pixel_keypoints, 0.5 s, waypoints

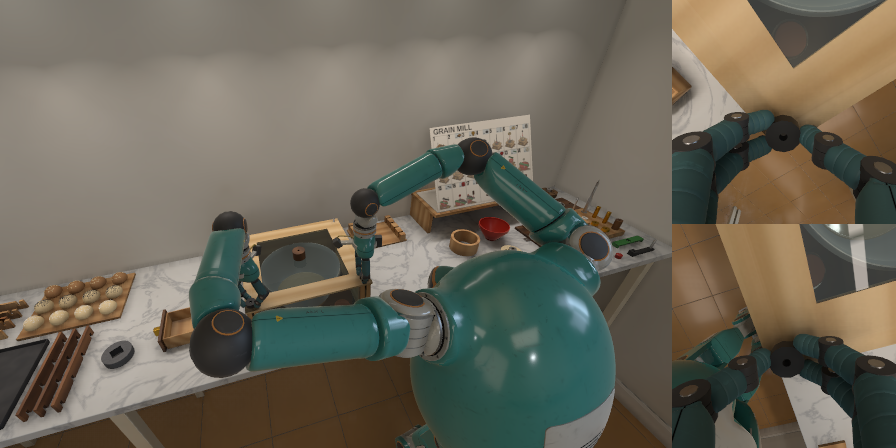R 79 144 894, 3 83 56, -5 -55 83, 17, tips 0 -18 145, 12 15 146, -12 18 146. L -224 203 827, 5 83 55, 92 17 -34, 18, tips 0 20 145, 12 -16 146, -12 -16 146. Base. Camera 1687, -4 -83 -56

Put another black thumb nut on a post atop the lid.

R527524498520580502532568495t500498500i500503500m500502500 L405562500414623485413605514t500502500i500498500m500497500
